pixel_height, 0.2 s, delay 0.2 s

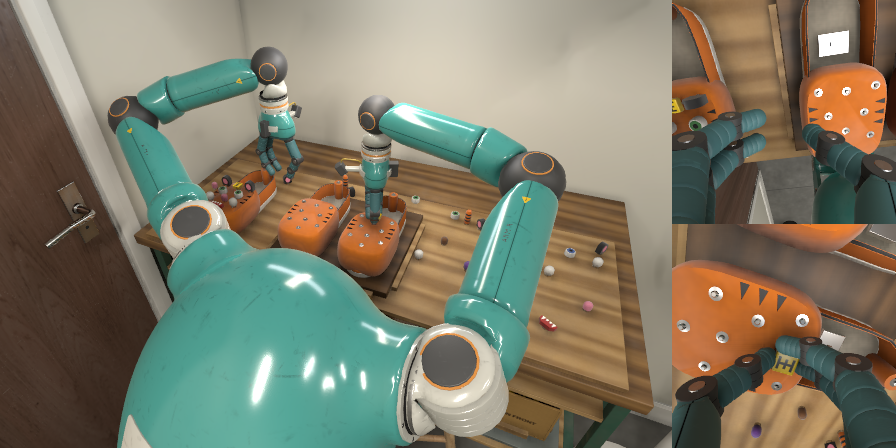R 69 560 735, 0 100 0, 5 0 100, 6, tips 0 -15 145, 12 2 144, -12 15 147. L -139 495 827, 0 100 0, 82 0 -58, 30, tips 0 24 145, 12 -23 146, -12 -23 146. Base. Camera 678, -2 62 78, 100 3 0

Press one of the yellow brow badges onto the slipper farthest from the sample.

R373214118500500500509t500494500i500505500m500506500 L281169183500500500501t500500501i500500499m500500499 B500500500
